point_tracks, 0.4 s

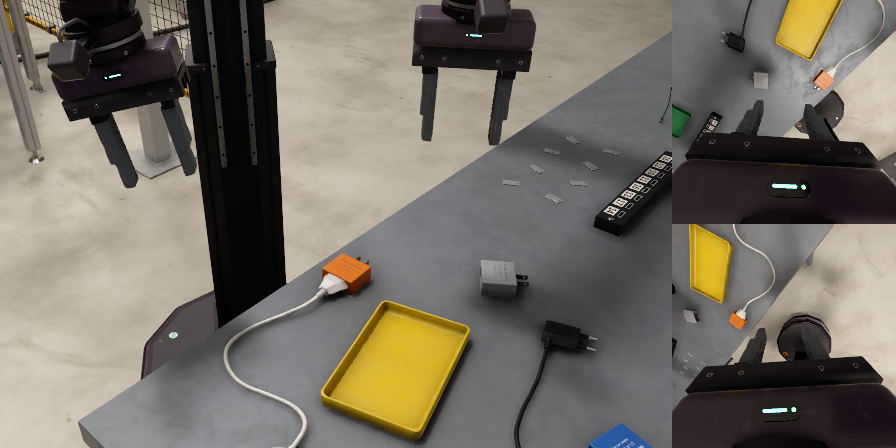R -179 -57 696, 21 83 52, -98 20 7, 51. L 130 -98 719, -1 84 54, -99 -8 10, 58. Camera 531, 0 -83 -56
0: (112.3, 52.3, 0.633)
1: (191.1, 159.1, 0.693)
2: (123.1, 173.7, 0.698)
10: (473.8, 12.2, 0.653)
11: (422.4, 125.8, 0.723)
12: (498.0, 130.7, 0.715)

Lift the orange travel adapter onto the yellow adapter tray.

0: (130.3, 110.9, 0.652)
1: (219.8, 203.0, 0.694)
2: (175.9, 221.6, 0.710)
10: (402.9, 84.0, 0.710)
11: (362.6, 179.0, 0.787)
12: (427.2, 195.3, 0.758)
